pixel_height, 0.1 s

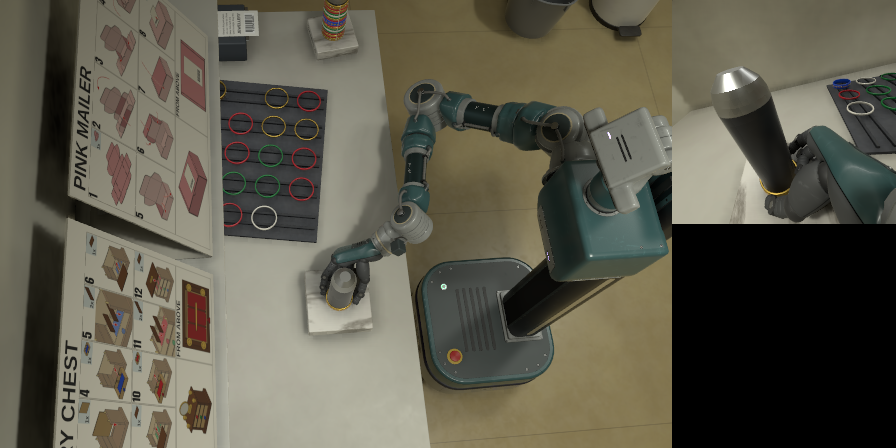R 122 1462 412, -19 65 -74, -97 0 26, 37, tips 15 12 125, 15 83 126, 6 44 67, -10 42 59, -21 41 53. Base. Camera 1514, 7 93 37, 100 -8 0

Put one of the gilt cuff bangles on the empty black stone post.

R340291052500500500502t500498500i500500500m500500500r499500500l501500500 B500500500
